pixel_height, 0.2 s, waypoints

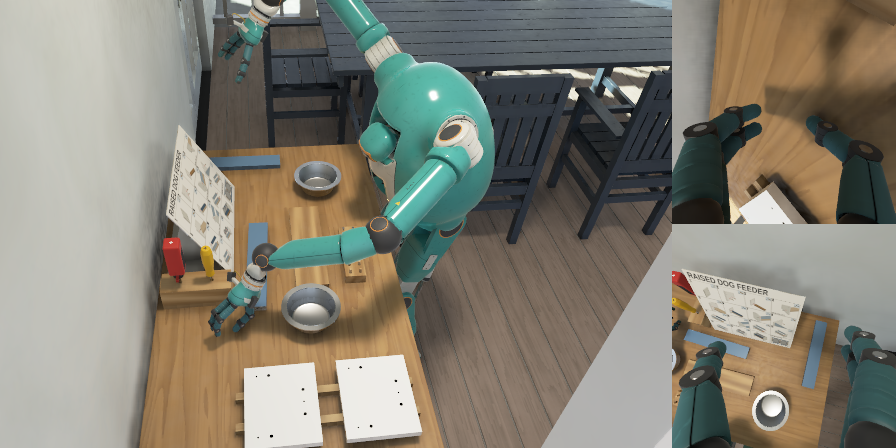R -272 810 1522, -52 83 -20, -40 -3 92, 126, tips 0 -75 146, 12 74 147, -12 74 147. L -244 1246 918, -45 83 -32, 66 56 50, 49, tips 0 33 146, 12 -33 146, -12 -33 146. Base. Camera 1283, 2 68 73, 100 -4 0

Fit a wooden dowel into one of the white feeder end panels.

R231065474t500500500i500500500m500500500 L226326039500500500501t500500500i500499500m500499500
